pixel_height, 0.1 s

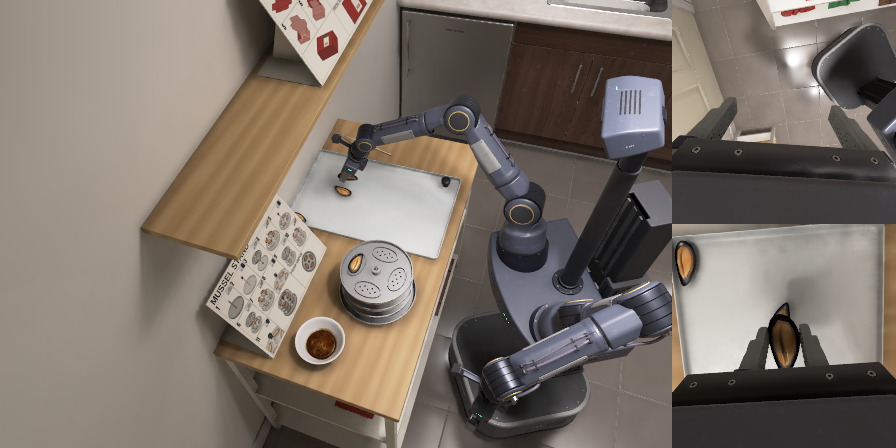R -103 1399 1222, -39 91 13, 33 0 94, 36. L 228 1322 382, -7 100 5, 57 0 82, 110. Base. Camera 1503, -8 81 58, 100 10 0

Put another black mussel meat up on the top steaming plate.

R347181119500502500496 L480405181 B500500500
